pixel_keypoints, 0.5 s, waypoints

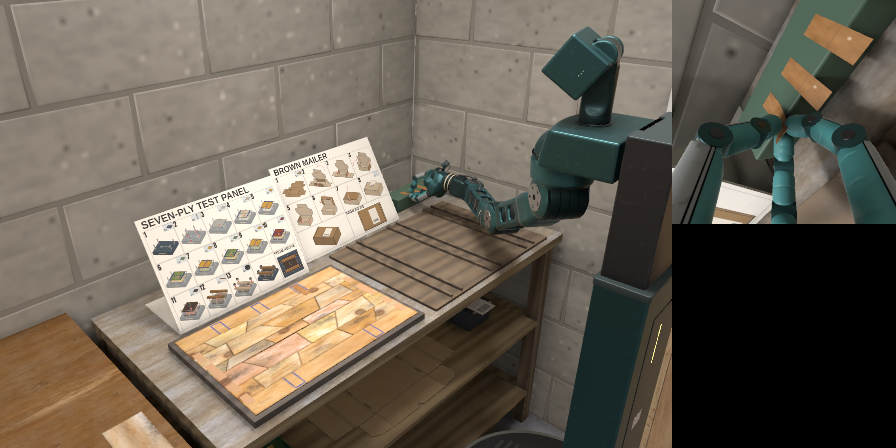R 274 -107 2039, -57 27 77, 43 90 0, 4, tips 0 -11 152, 9 5 151, -8 5 152. Base. Camera 867, -3 -90 -44

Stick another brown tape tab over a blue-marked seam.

R604423486580438487581443487t500501499i499500500m501499499 B500500500
